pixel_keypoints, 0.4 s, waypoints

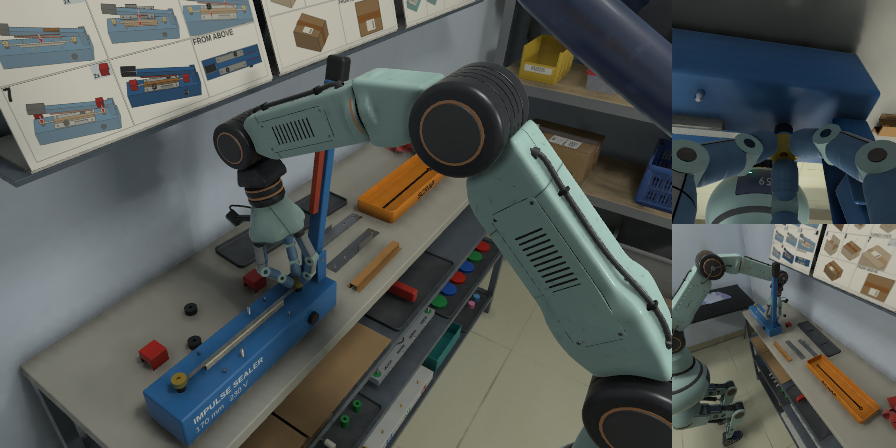R -69 90 856, 25 86 43, 82 -43 37, 11, tips 0 -13 145, 12 6 144, -11 7 144. Base. Camera 1489, 1 -82 -57

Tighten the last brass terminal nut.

R438487500450585498468571501t500498500i502501500m499501500
